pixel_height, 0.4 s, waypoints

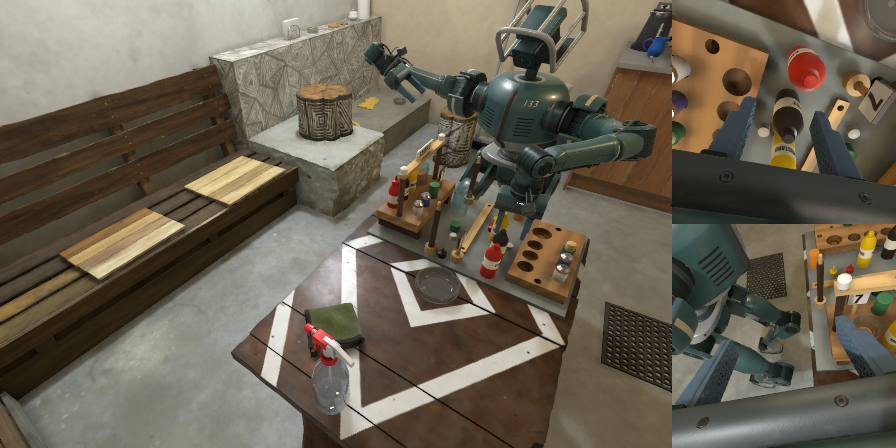R 278 444 1281, 72 57 -40, -49 0 -87, 92. L 449 623 729, 1 100 0, -86 1 51, 52. Base. Camera 784, -2 63 78, 100 3 0

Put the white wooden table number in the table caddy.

R416093340 L464226143501513499500 B500500500
